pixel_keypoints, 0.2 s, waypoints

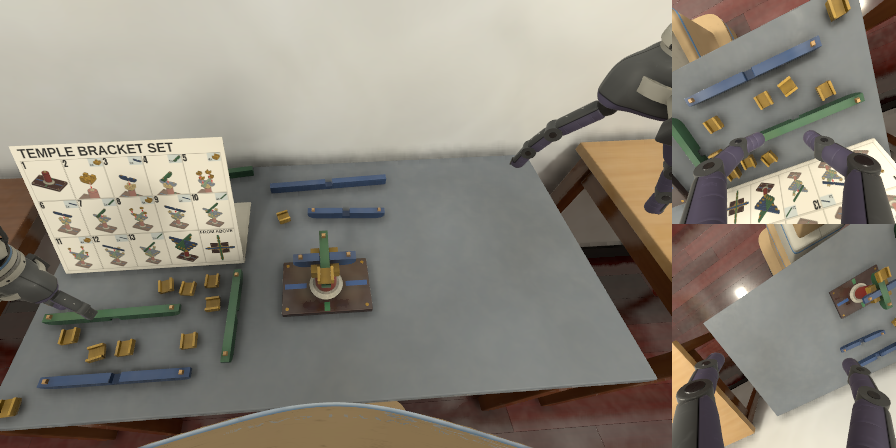R 294 -53 381, 0 58 81, -87 -40 29, 126, tips 0 -74 146, 0 74 147. L -466 151 574, 0 58 81, -96 -24 17, 42, tips 0 29 146, 0 -29 147. Base. Head 0 54. Camera 702, 0 -58 -82

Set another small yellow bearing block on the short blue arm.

R831290500818466500683400500 L174597548210635533245638547t500500500i500500500 B500500500
